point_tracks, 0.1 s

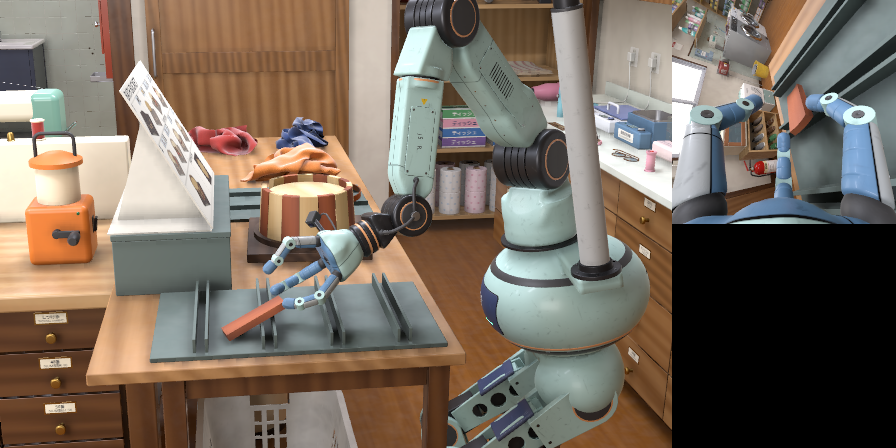R -93 103 1497, -85 47 -21, 37 84 40, 57, tips 0 -36 147, 32 18 147, -32 18 147. Base. Camera 633, 0 -95 -30
0: (340.5, 250.3, 1.523)
1: (270.0, 266.1, 1.482)
2: (288.0, 303.3, 1.513)
3: (0.000, -0.036, 0.147)
4: (0.032, 0.018, 0.147)
5: (-0.032, 0.018, 0.147)
base: (0.000, 0.000, 0.000)

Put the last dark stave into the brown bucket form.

0: (340.7, 253.4, 1.524)
1: (270.3, 269.3, 1.483)
2: (288.2, 306.5, 1.514)
